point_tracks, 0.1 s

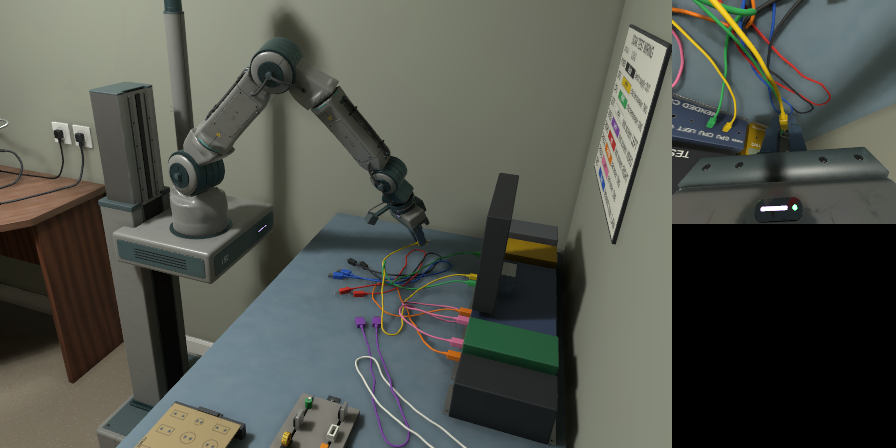R 217 40 1361, 42 70 59, -43 -42 80, 11. Base. Camera 710, 3 -90 -43
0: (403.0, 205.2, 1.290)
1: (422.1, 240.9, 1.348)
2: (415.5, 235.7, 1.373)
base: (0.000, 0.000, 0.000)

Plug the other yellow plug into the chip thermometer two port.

0: (412.5, 201.6, 1.317)
1: (431.6, 239.2, 1.363)
2: (429.3, 235.7, 1.380)
